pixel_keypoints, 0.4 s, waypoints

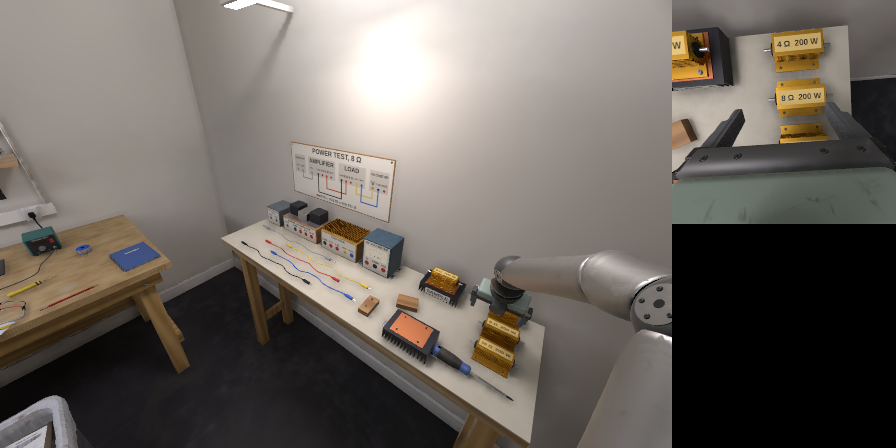R 468 257 736, 26 65 71, 77 30 -57, 110. Base. Camera 684, 0 -88 -47

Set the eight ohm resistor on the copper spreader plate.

R679609515645619512696653514 B500500500
